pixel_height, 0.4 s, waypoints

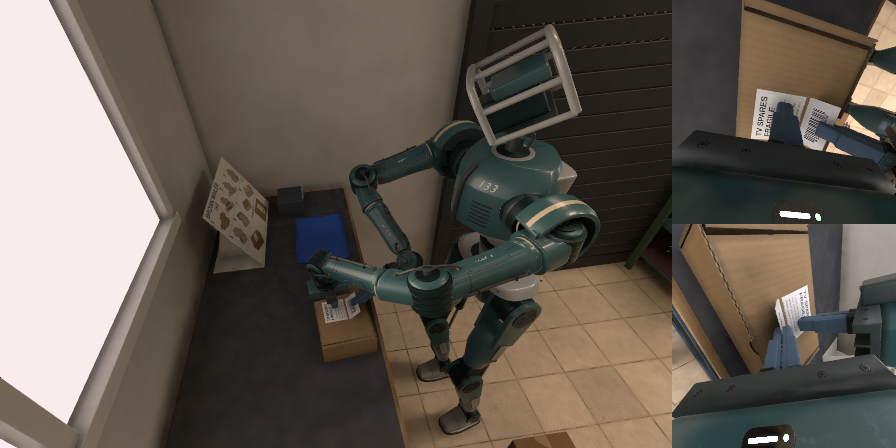R 5 844 649, -76 64 -14, -63 -77 -12, 0. L -60 849 651, 10 99 14, 98 -12 18, 0. Base. Camera 944, -4 64 77, 100 6 0

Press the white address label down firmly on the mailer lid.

R354301103499500500514 L333303091500500500500
